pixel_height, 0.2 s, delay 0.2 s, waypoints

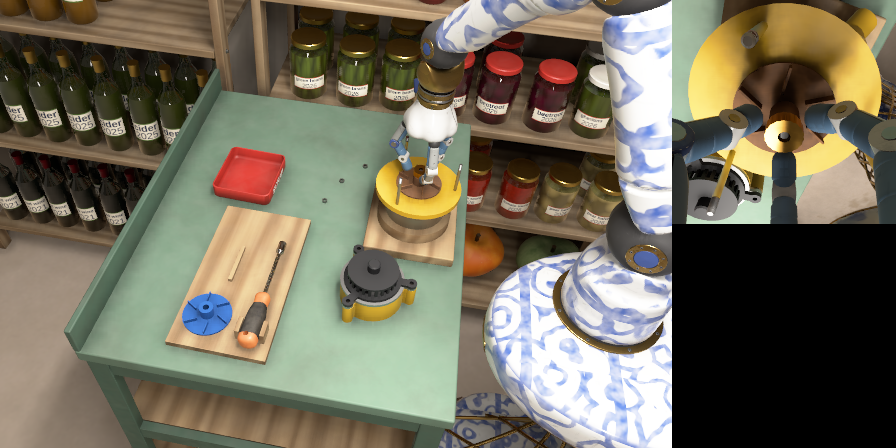R 177 730 816, -1 100 0, 92 1 -39, 33, tips 0 -25 146, 21 12 146, -21 12 147. Base. Camera 879, 2 73 68, 100 -3 0

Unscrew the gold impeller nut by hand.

R420167149500500499475t500511498i488493497m513492496 B500500500
